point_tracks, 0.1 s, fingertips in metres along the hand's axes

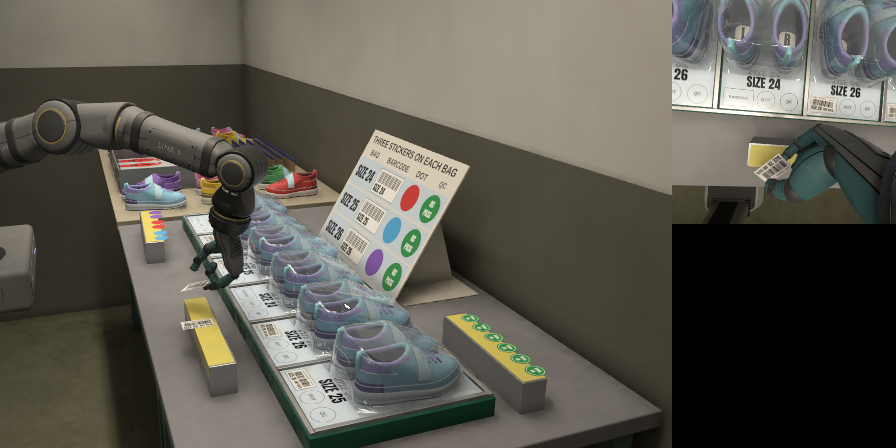R -224 86 1128, -76 45 46, 53 85 5, 13, tips 12 22 104, 13 58 105, 5 36 62. Base. Camera 505, 1 -95 -30
0: (251.7, 243.1, 1.072)
1: (196.0, 266.2, 1.127)
2: (206.5, 282.7, 1.129)
3 thumb: (0.012, 0.022, 0.104)
4 index: (0.013, 0.058, 0.105)
5 middle: (0.005, 0.036, 0.062)
base: (0.000, 0.000, 0.000)

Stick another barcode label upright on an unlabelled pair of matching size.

0: (257.3, 227.7, 1.145)
1: (196.4, 260.4, 1.158)
2: (207.7, 273.6, 1.166)
4 index: (0.013, 0.055, 0.105)
